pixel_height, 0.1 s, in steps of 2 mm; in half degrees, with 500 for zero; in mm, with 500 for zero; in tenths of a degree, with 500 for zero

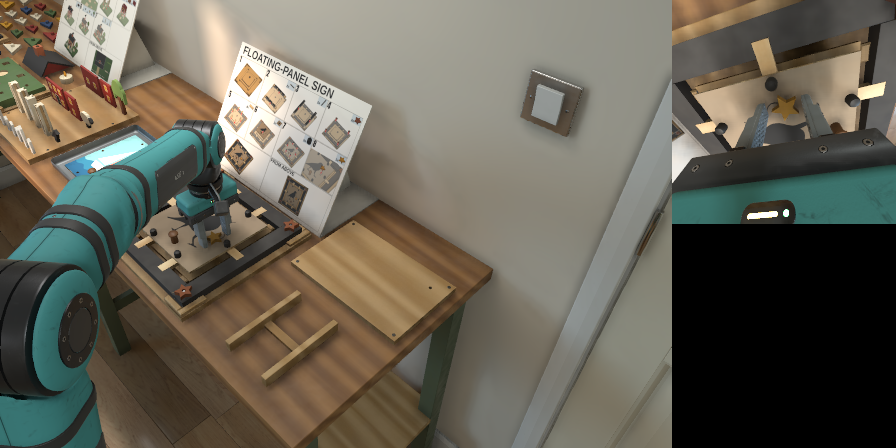R -246 795 857, 0 100 0, -73 0 -69, 46. Base. Camera 1642, 0 67 75, 100 0 0

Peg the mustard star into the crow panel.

R214232426500500500499 B500500500
